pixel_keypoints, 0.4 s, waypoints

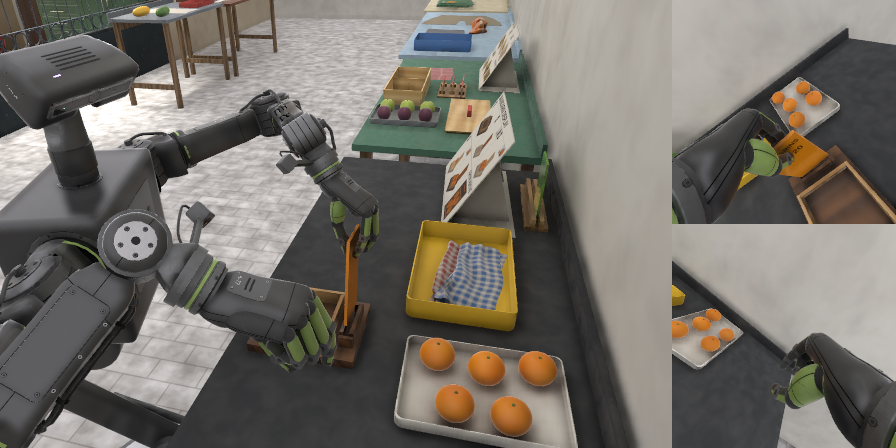R -32 152 570, 34 83 45, 93 -23 -28, 15, tips 15 26 124, 15 68 125, 7 43 75, -10 40 66, -22 39 59. L 30 46 919, -2 93 36, -92 -16 36, 1, tips 15 -38 124, 21 -55 125, 5 -54 125, -12 -51 122, -27 -51 109. Base. Camera 711, -2 -86 -51

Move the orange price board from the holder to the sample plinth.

R428575501457702500485695500t500500500i500499500m500500500r500500500l500500500 L517453508512544507520546509t500487496i499509496m499501500r500502500l500499500 B500500500
